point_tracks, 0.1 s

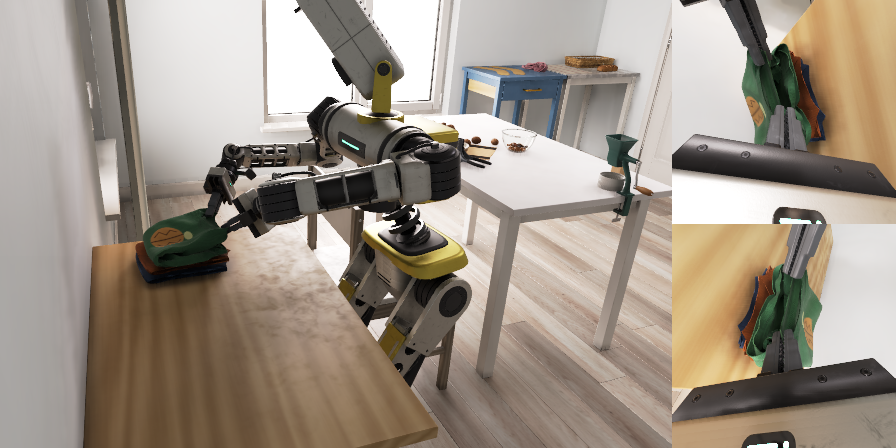R -340 -27 1544, -19 81 -55, -12 -57 -81, 4. L -279 10 1468, -79 38 48, 51 85 16, 3. Base. Camera 710, 3 -91 -41
0: (222.9, 178.9, 1.610)
1: (211.0, 215.5, 1.554)
2: (208.4, 210.4, 1.535)
10: (260.4, 208.3, 1.409)
11: (229.1, 230.5, 1.469)
12: (224.3, 223.0, 1.466)
base: (0.000, 0.000, 0.000)

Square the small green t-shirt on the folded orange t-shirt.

0: (223.2, 182.0, 1.616)
1: (210.8, 218.1, 1.557)
2: (208.3, 212.9, 1.538)
10: (260.7, 211.2, 1.412)
11: (229.8, 233.8, 1.472)
12: (224.4, 225.5, 1.468)
